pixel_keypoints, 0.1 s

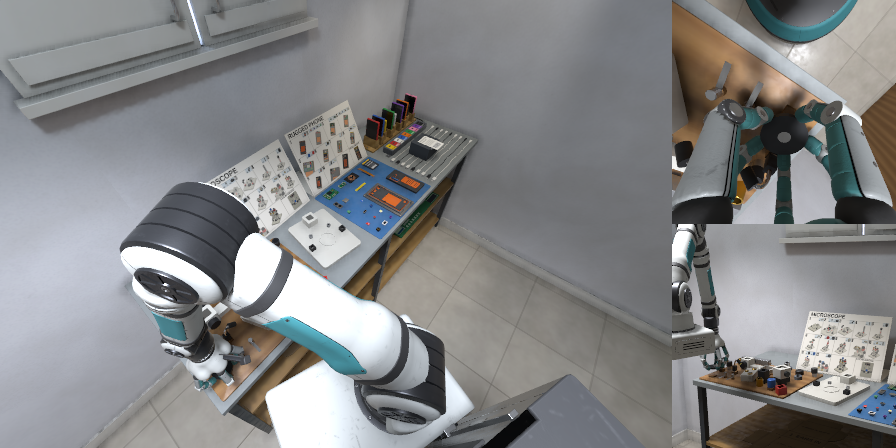R -316 395 775, -1 66 76, -88 35 -31, 52, tips 0 -34 146, 33 -10 146, 20 28 146, -20 27 146, -32 -10 146. Base. Camera 904, 0 -66 -75

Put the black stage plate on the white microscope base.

R376668486400684485379699491t500513495i483505493m489485493r511485493l515505494 B500500500
